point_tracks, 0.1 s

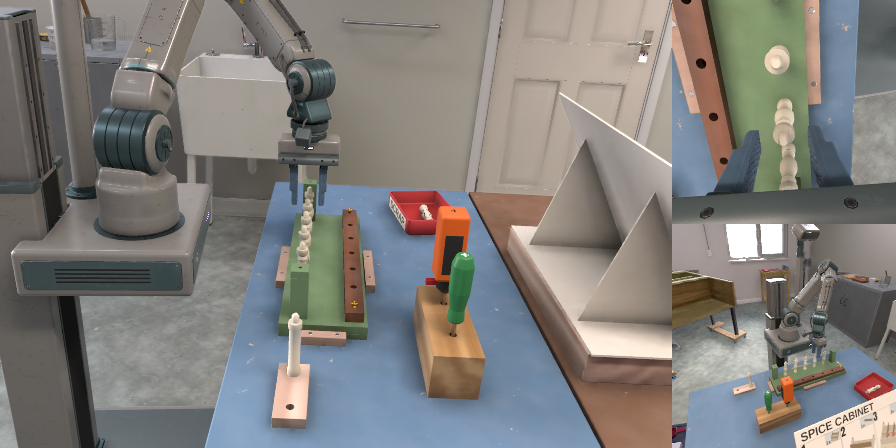R -54 -50 1187, -4 91 40, -100 -4 -2, 40. Base. Camera 563, 5 -91 -41
0: (308.4, 136.1, 1.138)
1: (322.6, 197.5, 1.188)
2: (291.2, 196.3, 1.187)
base: (0.000, 0.000, 0.000)

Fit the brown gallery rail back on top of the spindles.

0: (308.6, 131.9, 1.135)
1: (322.8, 193.6, 1.184)
2: (291.4, 192.4, 1.183)
